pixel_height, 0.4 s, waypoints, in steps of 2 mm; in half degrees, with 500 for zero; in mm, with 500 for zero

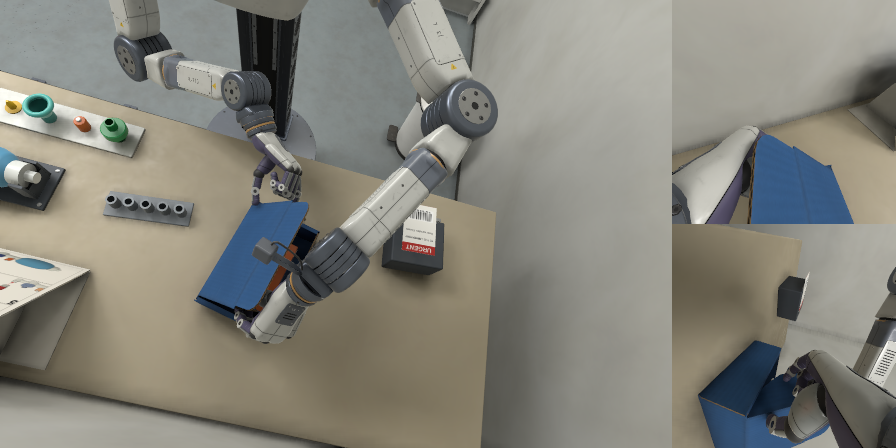R -3 706 274, -22 47 -85, 97 -1 -25, 33, tips 15 14 124, 15 82 125, 6 43 74, -10 40 66, -21 39 59. L -38 673 61, -49 85 22, 24 -12 96, 0, tips 15 -40 124, 23 -52 125, 4 -51 125, -10 -43 56, -22 -41 51. Camera 1612, 17 93 32, 98 -18 0

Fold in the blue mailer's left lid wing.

R273206446503497507510t500494500i500508500m500500500r500500500l500500500 L251315454499517530500t506473487i498511496m501513493r500501500l500500500
